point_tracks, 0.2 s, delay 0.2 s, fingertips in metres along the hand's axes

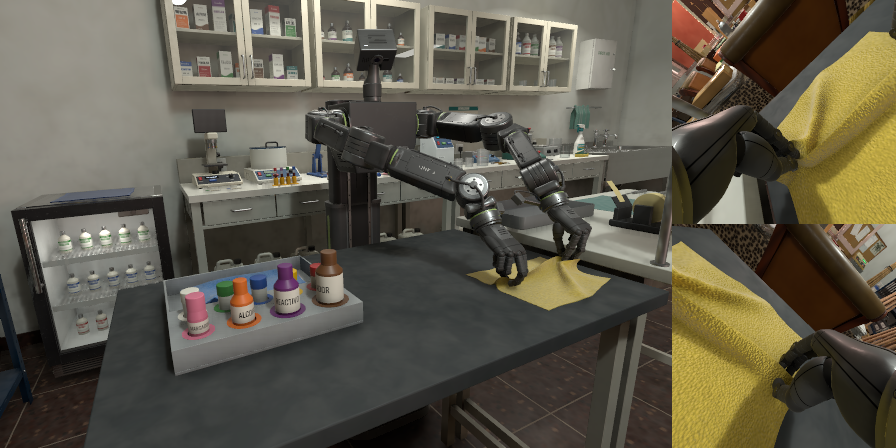R 361 117 788, 4 97 23, 42 19 -88, 8, tips 14 35 99, 19 55 103, 5 55 102, -8 34 53, -18 33 48. L 529 76 855, 4 97 23, -43 -19 88, 0, tips 12 -32 105, 21 -39 105, 6 -40 106, -9 -36 47, -18 -35 43. Base. Camera 327, -4 -97 -23
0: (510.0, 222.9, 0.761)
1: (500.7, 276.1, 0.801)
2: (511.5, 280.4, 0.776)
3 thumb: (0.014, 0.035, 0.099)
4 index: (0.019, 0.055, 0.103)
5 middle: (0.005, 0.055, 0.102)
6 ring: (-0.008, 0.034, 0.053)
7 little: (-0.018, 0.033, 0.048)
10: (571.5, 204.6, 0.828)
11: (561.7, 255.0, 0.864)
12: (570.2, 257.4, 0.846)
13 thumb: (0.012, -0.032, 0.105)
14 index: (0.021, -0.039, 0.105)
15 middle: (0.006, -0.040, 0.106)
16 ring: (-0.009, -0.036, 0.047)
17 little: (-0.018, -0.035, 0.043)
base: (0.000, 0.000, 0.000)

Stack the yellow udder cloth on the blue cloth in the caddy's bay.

0: (510.0, 221.9, 0.760)
1: (495.9, 273.3, 0.811)
2: (517.0, 281.4, 0.764)
3 thumb: (0.012, 0.016, 0.105)
4 index: (0.020, 0.062, 0.106)
5 middle: (0.005, 0.062, 0.105)
6 ring: (-0.008, 0.034, 0.056)
7 little: (-0.017, 0.033, 0.050)
10: (571.5, 204.5, 0.828)
11: (561.7, 254.9, 0.864)
12: (570.2, 257.3, 0.846)
13 thumb: (0.018, -0.070, 0.082)
14 index: (0.013, -0.022, 0.095)
15 middle: (0.002, -0.021, 0.093)
16 ring: (-0.009, -0.036, 0.046)
